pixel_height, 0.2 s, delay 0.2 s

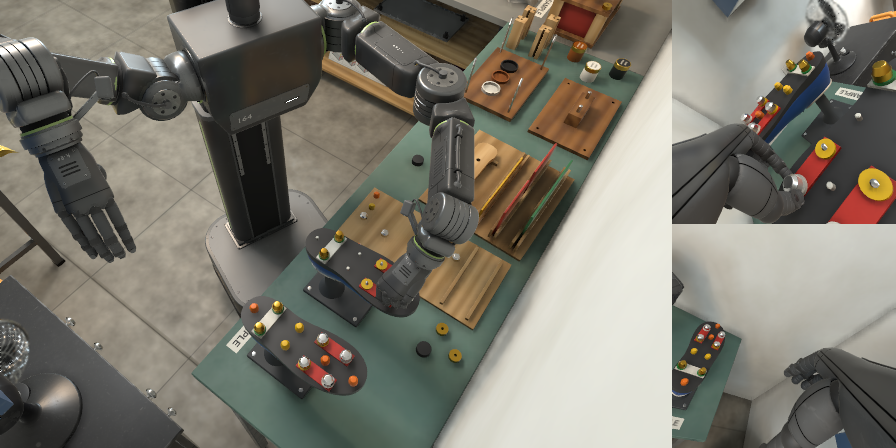R -285 539 361, 0 100 0, 52 0 -85, 81, tips 13 -10 103, 18 89 104, 3 90 105, -11 90 102, -24 88 86. L 113 816 385, 1 100 1, 75 -2 66, 6, tips 14 -26 104, 13 -52 105, 6 -38 53, -9 -36 48, -18 -35 43. Base. Camera 1015, 1 83 55, 100 -2 0

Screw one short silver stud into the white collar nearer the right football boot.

R114220476500500500500 L389295199499470501501t500501500i500499500m500500501r500500500l500500501 B500500500
